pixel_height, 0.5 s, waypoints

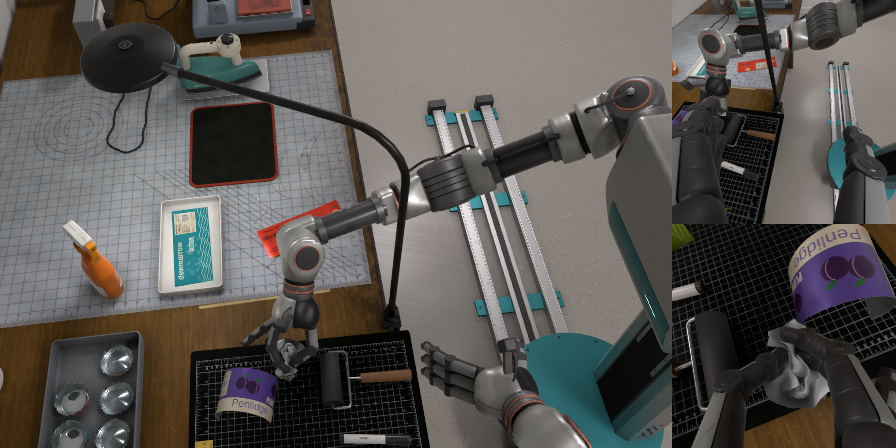R -111 1240 512, -12 77 -63, -98 2 21, 2, tips 0 -3 141, 23 5 144, 0 16 144, -23 104 128. L 198 987 421, -26 56 79, 96 12 24, 126, tips 0 76 145, 23 -74 147, 0 -74 147, -23 -74 147. Camera 1281, -2 83 56, 100 2 0

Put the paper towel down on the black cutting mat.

R291364028500500500498t500510494i500499499m500484494r500500500 L472352294
